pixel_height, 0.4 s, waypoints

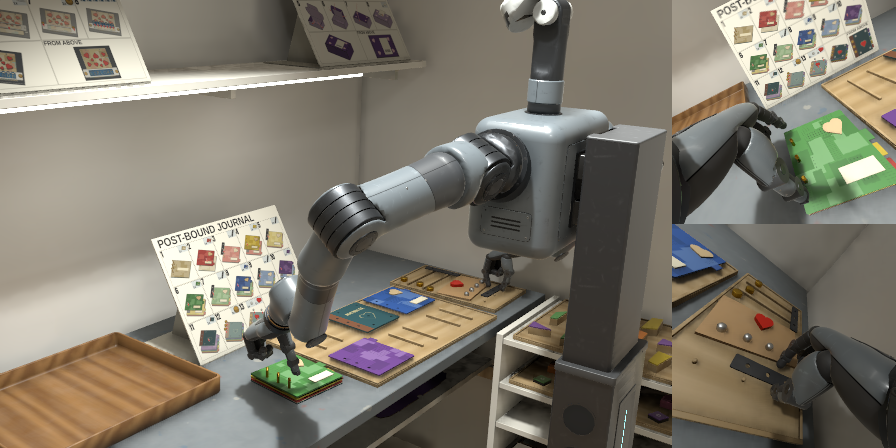R 476 781 2185, -4 100 3, -67 -5 74, 14, tips 17 26 123, 25 68 125, 6 44 75, -13 40 67. L -105 735 1548, 17 97 19, 78 -1 -62, 64, tips 17 8 123, 29 -101 125, 6 -44 75, -13 -40 66. Base. Camera 806, 1 27 96, 100 -3 0

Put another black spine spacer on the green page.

R496284023500503500486t501512497i499486497m500500497r500500497 L274360071500500500499t500500500i500500500m500500500r500500500 B500500500
